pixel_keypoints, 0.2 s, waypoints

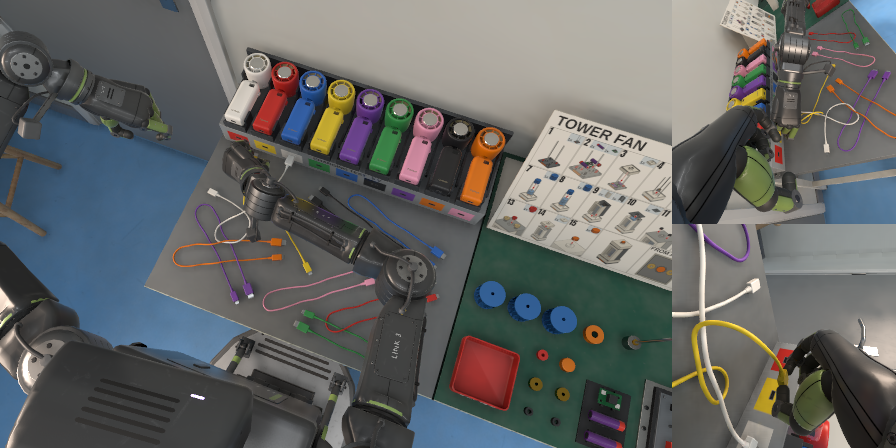R -185 -151 994, 25 -44 86, -94 -32 11, 5, tips 16 32 107, 18 60 108, 6 45 62, -10 43 56, -22 42 51. L -355 -161 821, 0 31 95, -100 -7 3, 26, tips 16 -18 107, 16 -76 108, 6 -43 74, -10 -40 66, -22 -39 60. Base. Camera 951, 1 -32 -95

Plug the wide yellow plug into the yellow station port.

R381436496410409495403405495t501508497i502491494m500500500r500500500l500500500 L282316500300370500324372500t501500501i500500500m500500500l500500500 B500500500
